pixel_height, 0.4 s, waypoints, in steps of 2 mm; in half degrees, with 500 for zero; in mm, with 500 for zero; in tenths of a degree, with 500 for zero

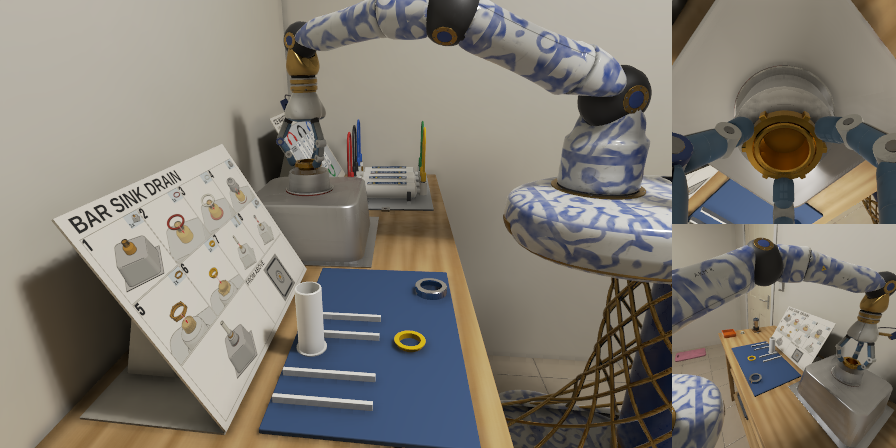R -72 205 978, 0 100 0, 100 0 9, 54, tips 0 -34 147, 30 18 146, -31 18 146. Base. Camera 1202, -1 35 94, 100 4 0

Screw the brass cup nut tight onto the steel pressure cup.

R307159498500533500502t500499500i501500500m499501500 B500500500
